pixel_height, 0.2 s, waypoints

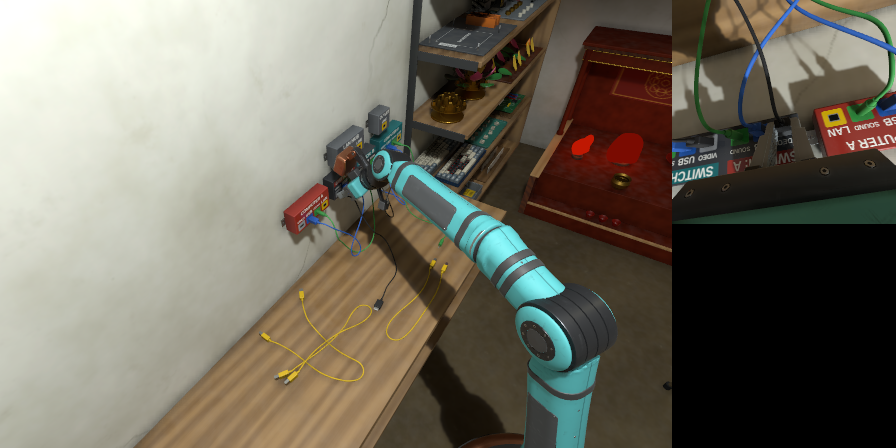R -19 772 965, -58 69 43, -60 0 -80, 20. Camera 1037, -4 68 73, 100 6 0

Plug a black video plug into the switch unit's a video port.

R343192264500500500515
